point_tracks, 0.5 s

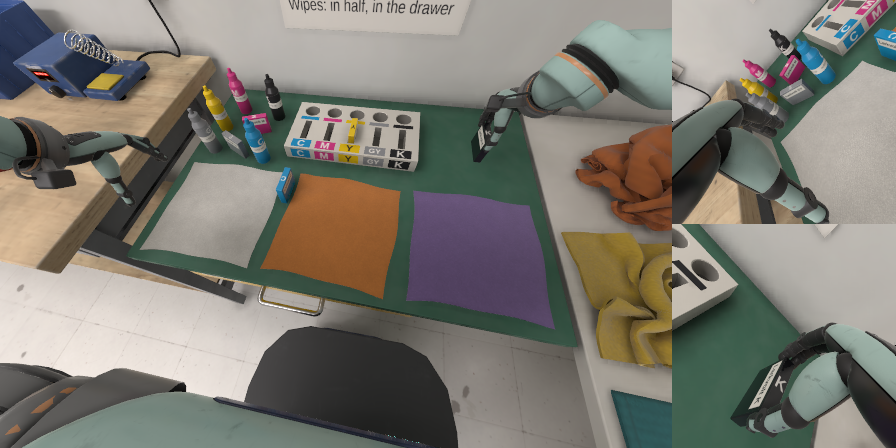R 312 -188 464, 4 46 89, 20 -87 45, 60, tips 13 1 104, 18 74 105, 3 74 105. L -337 -83 396, 4 46 89, -17 88 -45, 81, tips 13 10 103, 18 -89 104, 3 -90 105. Base. Head 10 48. Camera 1240, -4 -46 -89
0: (527.2, 70.8, 0.358)
1: (487.3, 146.4, 0.446)
2: (483.6, 119.6, 0.482)
3: (0.013, 0.001, 0.104)
4: (0.018, 0.074, 0.105)
5: (0.003, 0.074, 0.105)
10: (70.9, 116.4, 0.290)
11: (128.1, 200.0, 0.374)
12: (159.5, 155.3, 0.419)
13: (0.013, 0.010, 0.103)
14: (0.018, -0.089, 0.104)
15: (0.003, -0.090, 0.105)
base: (0.000, 0.000, 0.000)
head: (0.174, 0.839)

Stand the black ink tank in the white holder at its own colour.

0: (471.6, 56.5, 0.368)
1: (443.6, 129.9, 0.462)
2: (443.3, 108.5, 0.490)
3: (0.013, 0.015, 0.105)
4: (0.017, 0.065, 0.105)
5: (0.003, 0.069, 0.104)
10: (71.2, 116.5, 0.291)
11: (128.2, 199.8, 0.374)
12: (159.6, 155.2, 0.420)
